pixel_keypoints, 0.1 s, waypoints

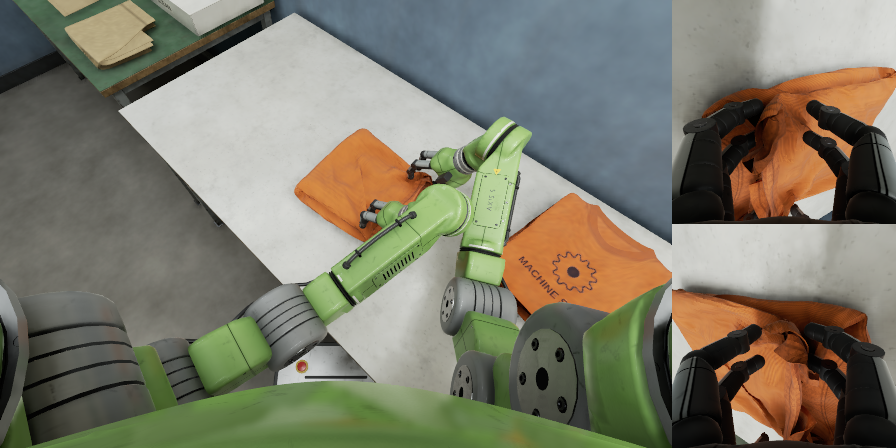R 228 -115 808, -31 13 94, 69 71 13, 42, tips 18 -30 146, 18 28 146, -18 29 146, -18 -30 146. L 98 12 744, -31 13 94, -69 -72 -13, 42, tips 18 30 147, 18 -29 146, -18 -29 147, -18 29 146. Base. Head 0 63. Camera 724, 0 -45 -89

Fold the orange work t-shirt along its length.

R619414497579420497597450498t500501500i500500500m500501500r500502500 L567497494534495496549519494t500499500i500501500m500501500r500500500 B500500500
